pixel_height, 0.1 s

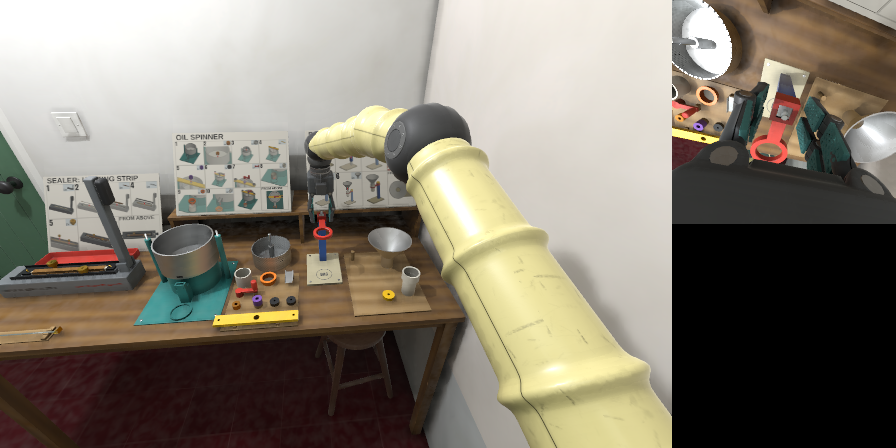R -49 470 826, 0 100 0, 100 0 9, 49. Camera 667, 0 52 85, 100 0 0

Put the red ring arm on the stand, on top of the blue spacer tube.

R321213197500500500501
